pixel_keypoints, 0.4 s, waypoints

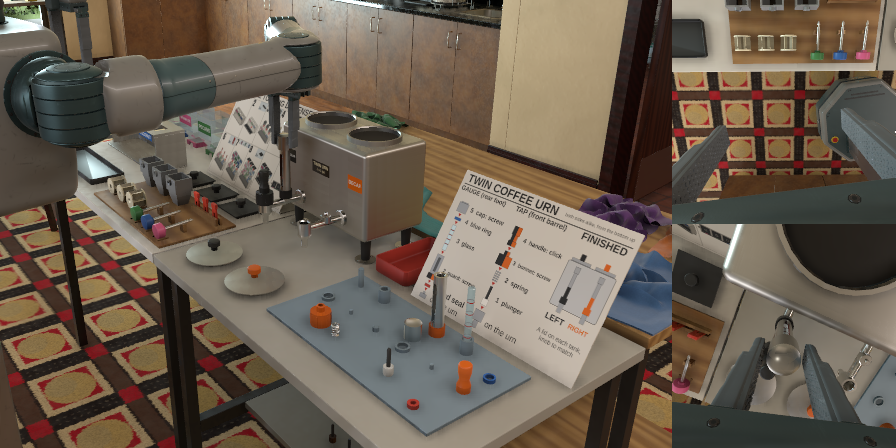R -126 -203 1764, -1 91 41, 80 26 -55, 44. L -652 -412 1799, -1 91 40, 71 29 -64, 128. Base. Camera 790, 1 -91 -41

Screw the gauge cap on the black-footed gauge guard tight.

R447302500444373494452376506 L232177500253258500225246500 B500500500
